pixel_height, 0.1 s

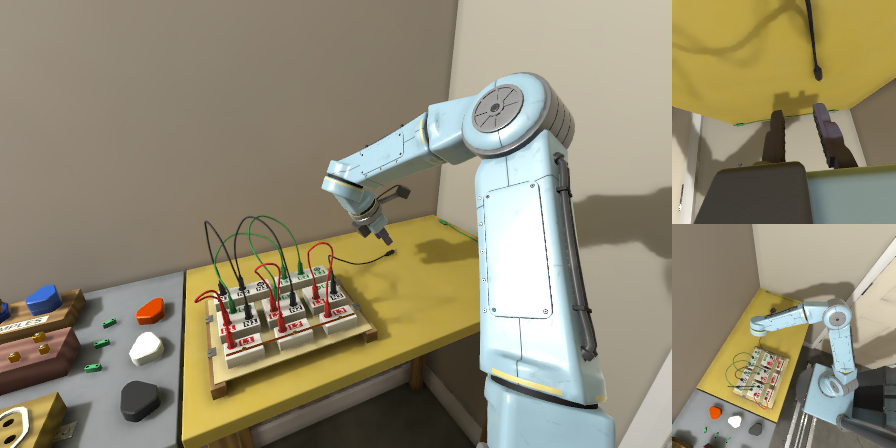R 107 340 661, 49 84 24, -45 0 90, 30. Camera 426, -2 41 91, 100 4 0

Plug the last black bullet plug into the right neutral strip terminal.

R388238076507491487500
